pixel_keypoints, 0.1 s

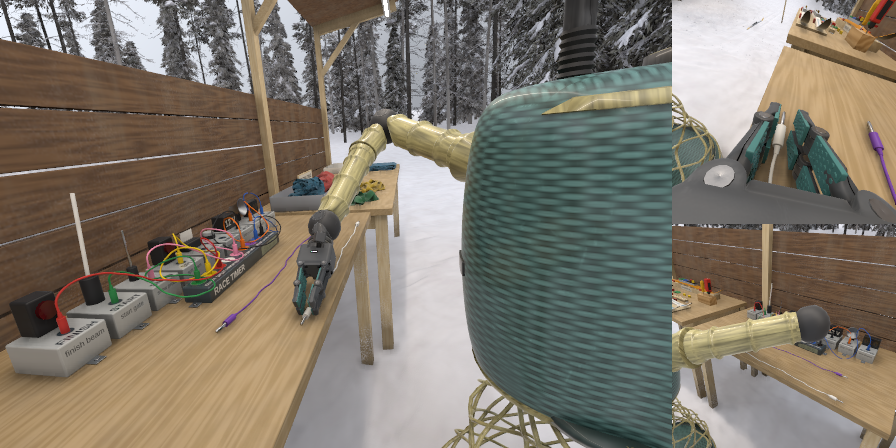R -62 166 706, -14 69 -71, -97 3 22, 21. Base. Camera 368, -9 -96 -26

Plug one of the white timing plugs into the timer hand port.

R480551500479615500461615501 B500500500
